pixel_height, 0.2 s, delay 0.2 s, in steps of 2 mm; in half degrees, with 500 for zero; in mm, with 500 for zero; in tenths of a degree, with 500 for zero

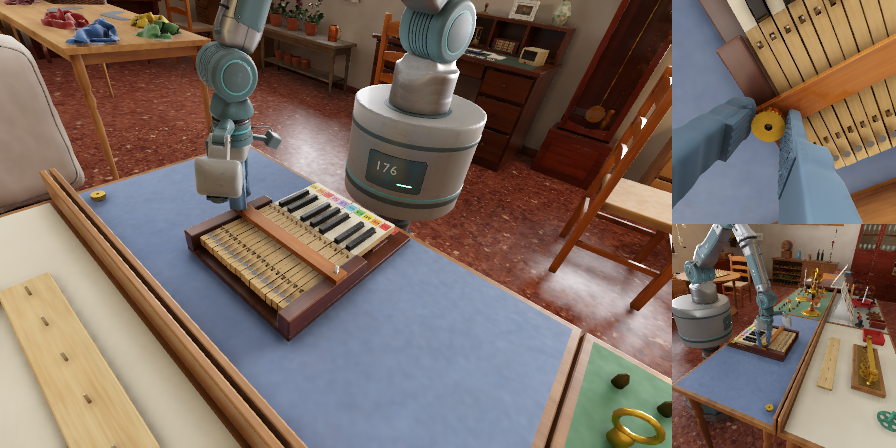R -158 395 568, 0 100 0, 6 0 -100, 27. Base. Camera 1196, 6 60 80, 100 -10 0

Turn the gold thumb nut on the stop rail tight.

R233199400499615501473 B500500500
